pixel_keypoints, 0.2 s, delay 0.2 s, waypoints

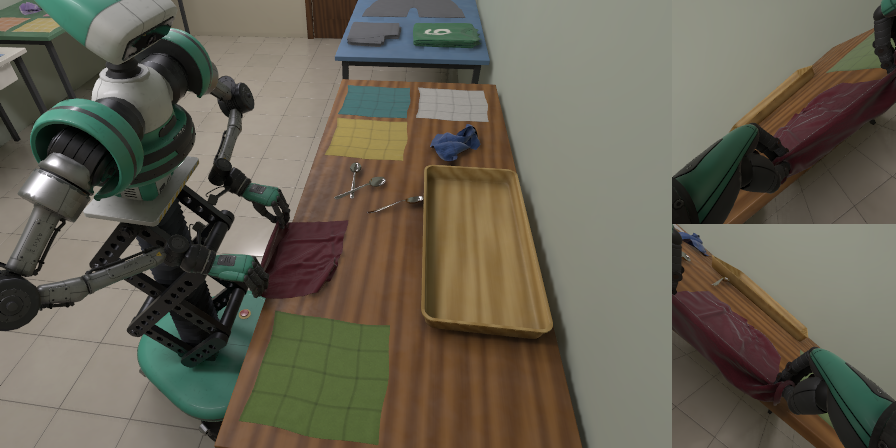R -195 154 1141, 41 69 60, 91 -30 -28, 0, tips 15 55 118, 24 53 125, 4 55 124, -12 49 122, -27 51 109. L -165 -1 1320, 38 76 53, -88 12 47, 0, tips 14 -50 120, 23 -57 126, 4 -56 126, -12 -48 121, -28 -50 109. Base. Camera 1680, -3 -75 -66

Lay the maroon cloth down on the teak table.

R397547504419594504426591505t505519487i495481491m501491495r500501500l500501500 L423454504438502507443502507t504484491i497518492m501509495r500497500l500497500 B500500500
